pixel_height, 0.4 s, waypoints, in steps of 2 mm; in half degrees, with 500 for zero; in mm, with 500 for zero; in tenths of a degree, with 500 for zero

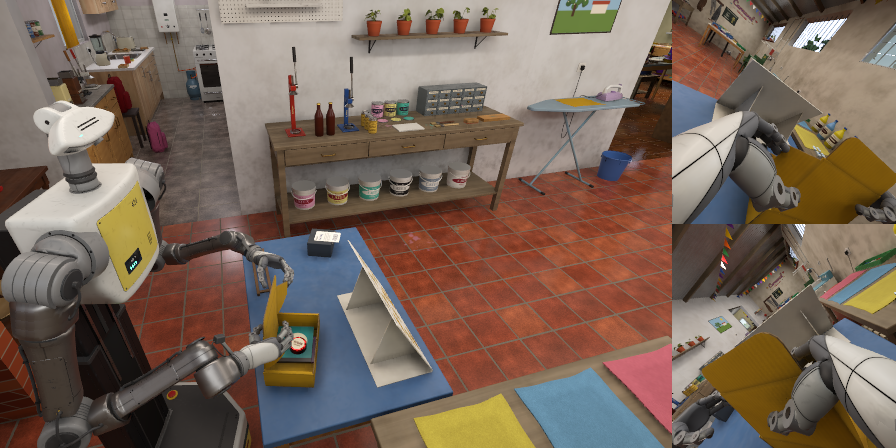R -190 855 763, 1 27 96, 100 0 0, 56, tips 13 15 134, 25 86 136, 6 87 136, -12 87 131. L -209 855 963, 20 27 -94, -98 1 -20, 56, tips 13 -15 134, 25 -84 135, 7 -91 136, -11 -87 132. Base. Camera 1821, 0 54 84, 100 0 0

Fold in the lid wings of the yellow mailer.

R272325484500500500499t500500500i500500500m500500500r500500500 L274282483500500500501t500500500i502484500m500516496r500499500 B500500500
